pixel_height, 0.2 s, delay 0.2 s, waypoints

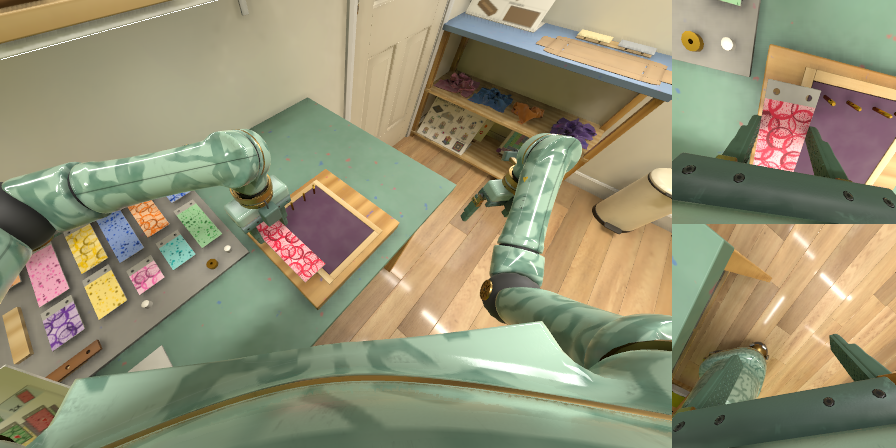R 415 516 342, 0 100 0, 99 0 11, 110. L -147 443 253, -1 100 -1, 70 1 72, 57. Base. Camera 532, 0 86 52, 100 0 0

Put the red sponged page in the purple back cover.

R485213016 L293212087501500500490 B500500500
